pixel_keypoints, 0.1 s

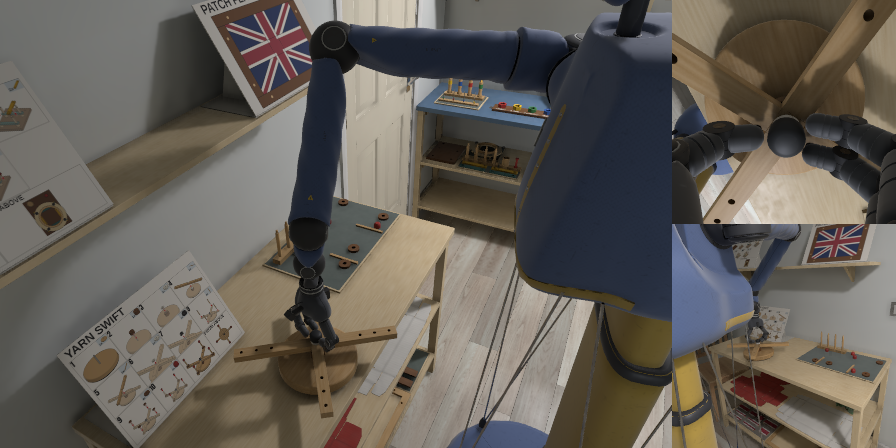R -52 305 1326, 4 81 58, -63 -43 65, 35, tips 0 -29 159, 15 28 160, -15 28 160. Base. Camera 1112, -4 -82 -58

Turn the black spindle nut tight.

R476621500487673506472664493t500503500i500497501m500496500 B500500500
